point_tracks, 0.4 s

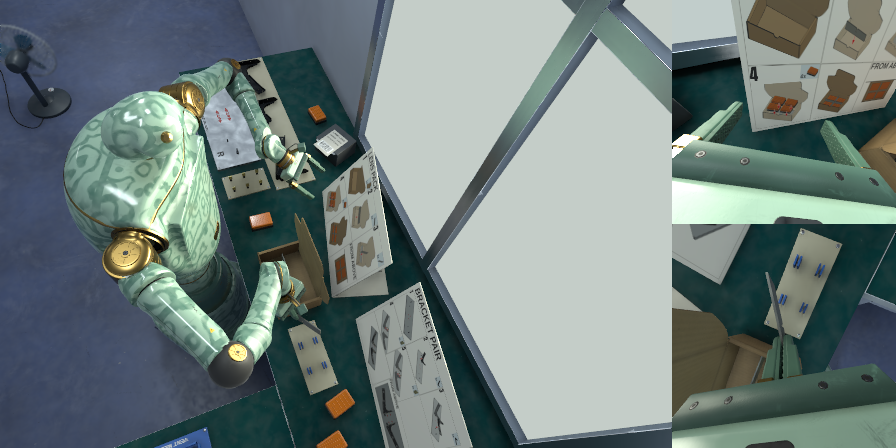R -118 267 1284, 20 63 75, -55 71 -44, 2. L -71 -144 1516, 73 53 44, -30 82 -49, 110. Base. Camera 2177, 9 -49 -87
0: (283.1, 292.8, 1.194)
1: (297.2, 310.4, 1.289)
2: (292.8, 316.3, 1.280)
10: (288.1, 161.5, 1.463)
11: (308.5, 196.5, 1.484)
12: (320.5, 167.7, 1.548)
base: (0.000, 0.000, 0.000)

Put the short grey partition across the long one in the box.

0: (275.7, 278.2, 1.205)
1: (291.0, 291.9, 1.308)
2: (289.3, 298.2, 1.298)
